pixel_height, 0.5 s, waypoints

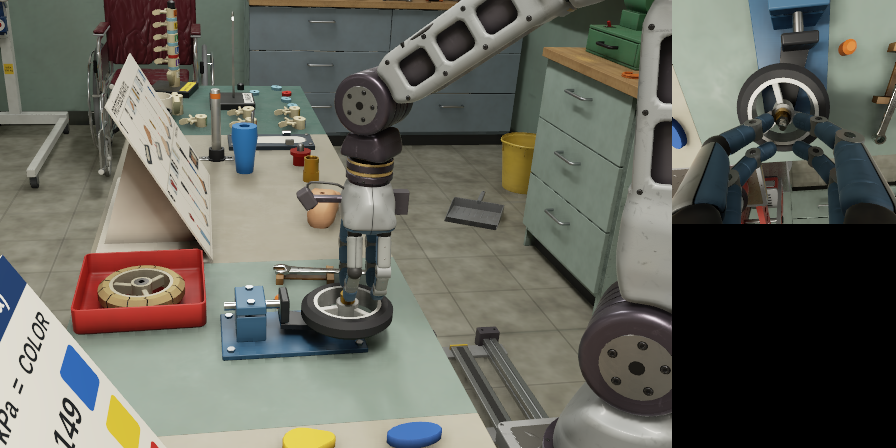R 54 464 880, -1 100 0, -11 0 99, 20, tips 18 -18 147, 18 18 146, -18 17 146, -18 -17 146. Camera 551, 2 39 92, 100 -4 0

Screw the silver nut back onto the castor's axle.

R352277087501367500501t500500500i500500500m500500500r500499500
